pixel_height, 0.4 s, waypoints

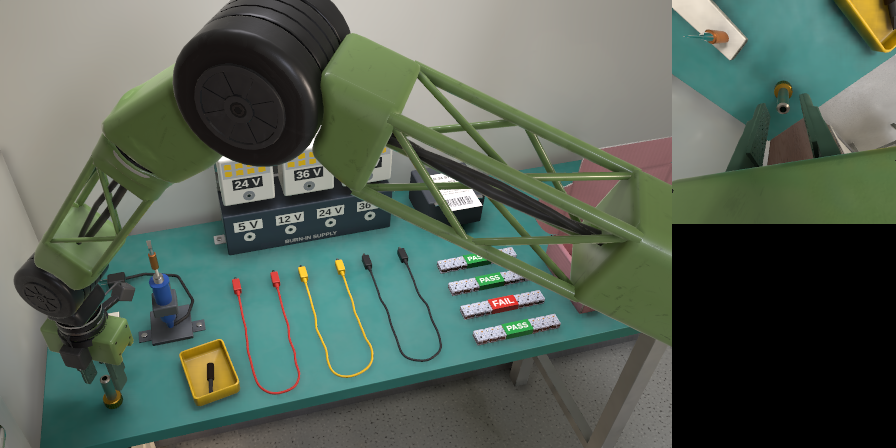R -355 873 603, 0 100 0, 97 0 -24, 40. Base. Camera 931, 0 67 74, 100 0 0

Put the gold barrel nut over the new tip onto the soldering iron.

R112399007500500500500 B500500500
